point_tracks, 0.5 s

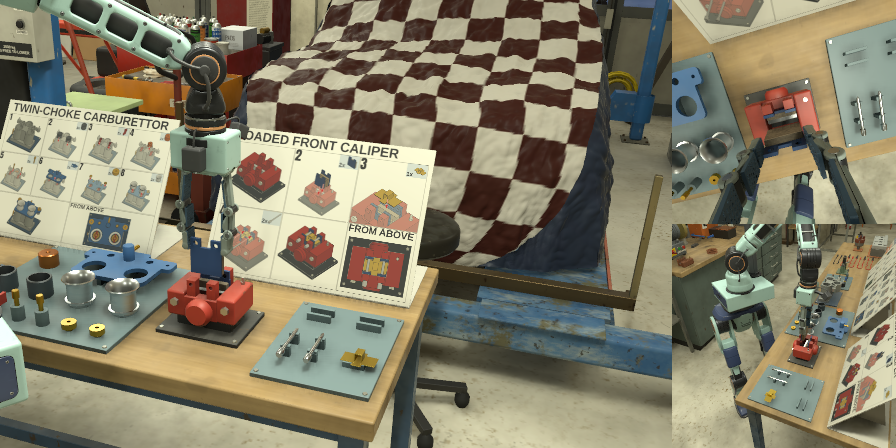R -211 23 1186, -5 93 37, 95 15 -26, 55. Base. Camera 627, 4 -93 -37
0: (205.3, 167.3, 1.142)
1: (185.9, 233.7, 1.196)
2: (227.4, 240.9, 1.176)
base: (0.000, 0.000, 0.000)

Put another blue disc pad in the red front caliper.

0: (203.8, 184.6, 1.149)
1: (187.6, 250.3, 1.202)
2: (224.0, 256.7, 1.185)
